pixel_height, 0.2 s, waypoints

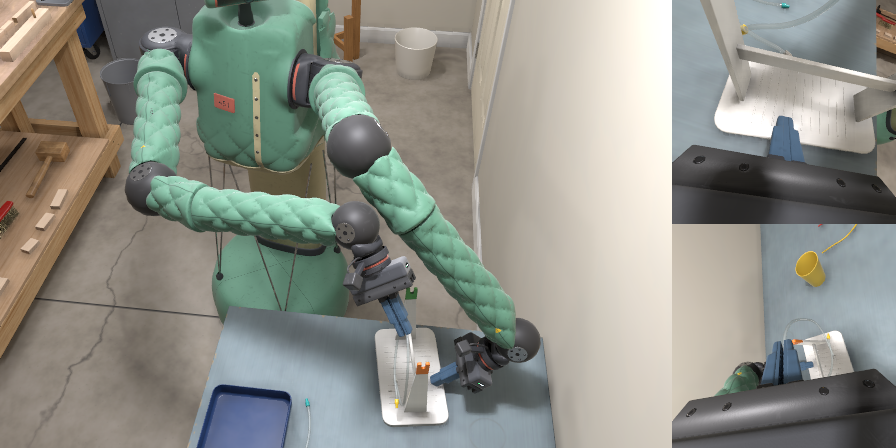R 120 962 661, 43 70 -57, -86 50 -3, 3. L 215 1218 702, -69 73 0, 0 0 100, 0. Camera 1245, 0 72 69, 100 0 0

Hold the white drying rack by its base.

R410333263500500488497 L436379025500500500500
